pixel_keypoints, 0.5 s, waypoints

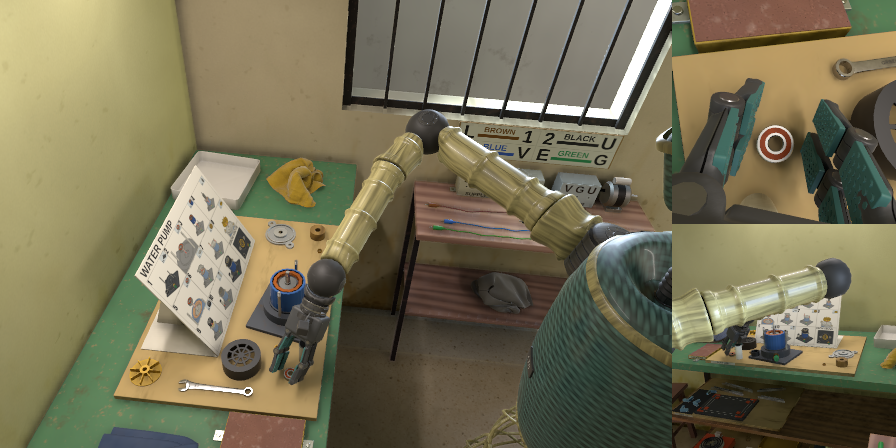R -109 334 1166, -38 92 9, -84 -39 39, 43. Base. Camera 1065, 5 -76 -65

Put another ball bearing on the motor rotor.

R471647503459723506444709499 B500500500
